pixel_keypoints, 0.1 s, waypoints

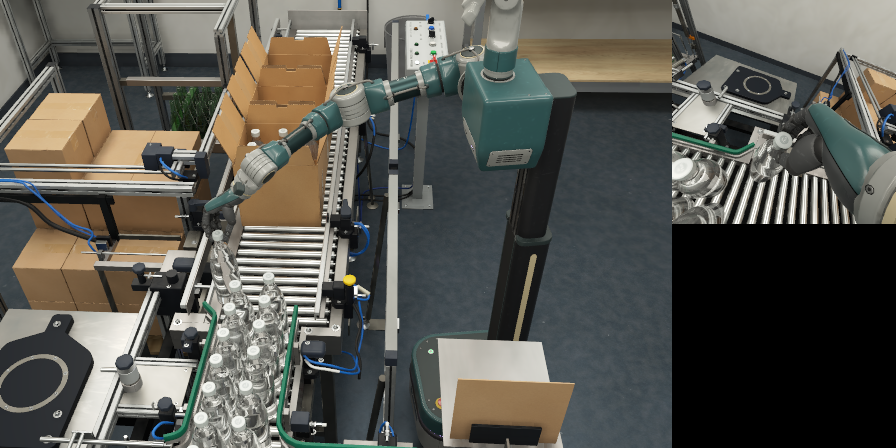R -305 34 1765, -3 93 36, -98 -10 17, 17, tips 15 33 123, 20 66 126, 4 64 124, -13 60 121, -28 63 110. Base. Camera 1436, -3 -76 -65

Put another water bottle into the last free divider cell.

R380427479384495480376493479t506531486i500477492m500491496r500500500l500500500 B500500500
